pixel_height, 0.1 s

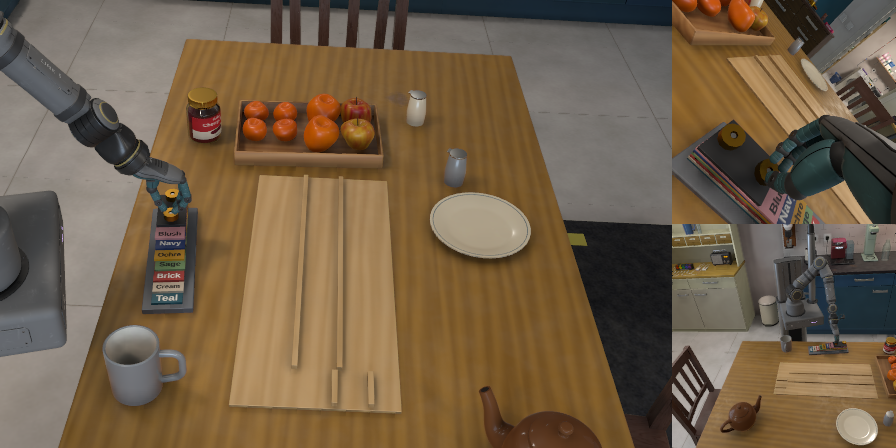R -248 944 1157, 0 100 0, 99 0 11, 8, tips 13 29 104, 20 50 105, 5 49 105. Base. Camera 1027, 3 64 77, 100 -5 0

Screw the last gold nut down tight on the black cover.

R169207080500500500496t501505499i500498499m500499499 B500500500
